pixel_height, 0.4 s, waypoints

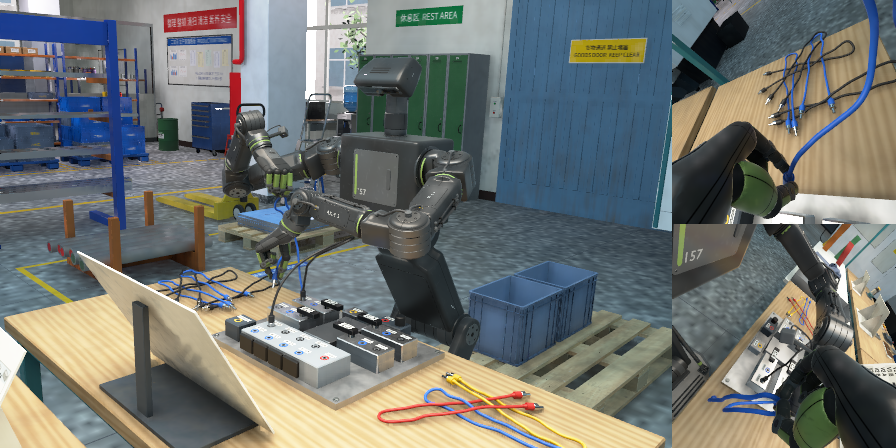R -145 313 1634, 1 100 0, 70 0 -71, 0, tips 17 38 107, 19 51 109, 7 45 62, -10 43 56, -22 42 51. L -143 492 1522, 7 100 1, 95 -6 -30, 2, tips 15 -35 124, 16 -58 125, 7 -45 63, -10 -42 56, -22 -41 51. Base. Camera 612, 1 23 97, 100 -3 0

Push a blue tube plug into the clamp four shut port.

R279198299500500500501t502511494i502489493r500500500l500500500 L282274135527483498498t503477490i505524489m500500500r500499499l501501501 B500500500
